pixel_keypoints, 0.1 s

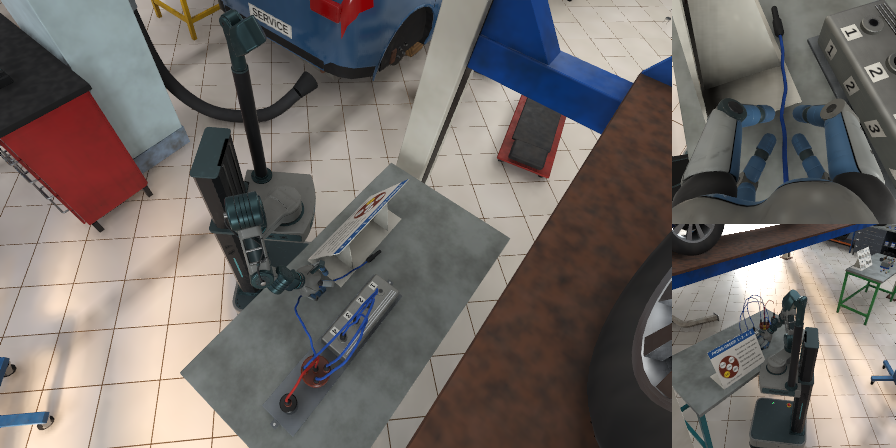R -46 217 1399, 51 15 85, -15 99 -8, 40, tips 0 -30 157, 29 0 158, 0 29 157, -29 0 158. Base. Camera 1363, 4 -51 -86

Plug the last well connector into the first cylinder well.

R469583503489570503486598503t500500501i500500500m500500500r500500500 B500500500
